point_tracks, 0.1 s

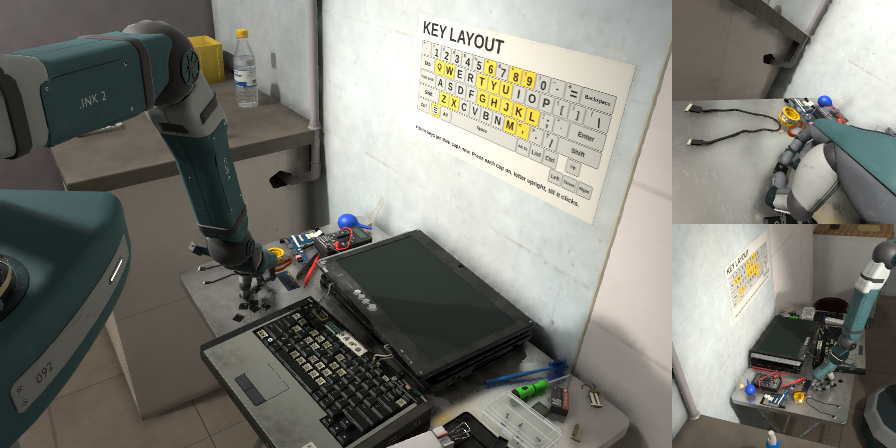R -165 139 1137, -16 79 59, 51 -45 73, 6, tips 18 30 106, 19 58 108, 6 43 74. Base. Camera 695, 0 -86 -51
0: (259.7, 246.0, 1.066)
1: (251.4, 293.7, 1.127)
2: (259.2, 286.8, 1.147)
3: (0.018, 0.030, 0.106)
4: (0.019, 0.058, 0.108)
5: (0.006, 0.043, 0.074)
base: (0.000, 0.000, 0.000)

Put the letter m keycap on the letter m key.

0: (259.7, 245.2, 1.065)
1: (251.6, 292.7, 1.127)
2: (258.9, 286.3, 1.145)
3: (0.018, 0.031, 0.106)
4: (0.019, 0.057, 0.107)
5: (0.006, 0.043, 0.071)
